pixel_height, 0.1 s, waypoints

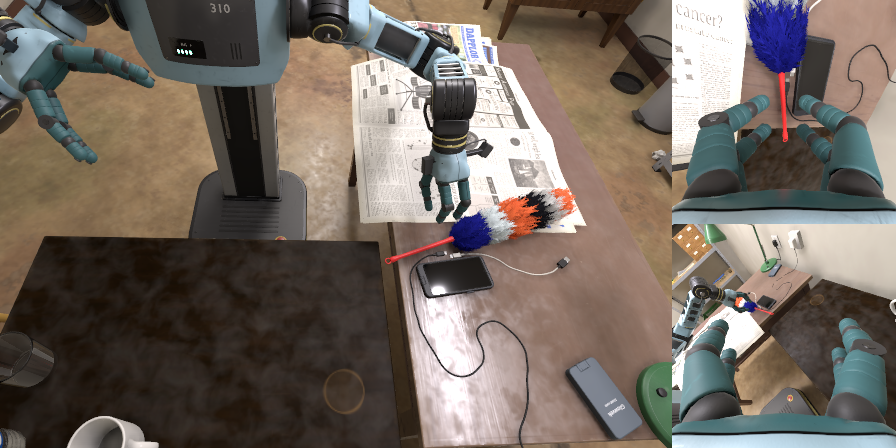R -269 365 394, 84 44 -33, -52 42 -75, 112, tips 19 -66 131, 19 66 131, -19 66 131, -19 -66 131. L 273 588 430, 18 91 -36, 24 -40 -89, 30, tips 19 23 131, 19 -23 131, -19 -23 131, -19 23 131. Camera 755, 8 84 54, 100 -9 0

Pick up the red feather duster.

R111113390500500500500 L441214151501494502499t500500500i500500501m500500501r500500501
